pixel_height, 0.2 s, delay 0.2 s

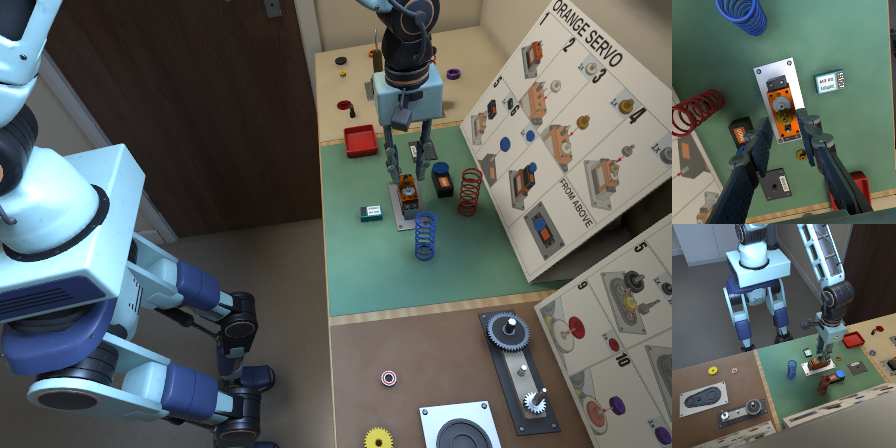R 60 501 546, 0 100 0, -100 0 -6, 32. Base. Camera 589, -11 75 65, 99 14 0

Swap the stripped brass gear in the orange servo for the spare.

R420157103500500500514 B500500500
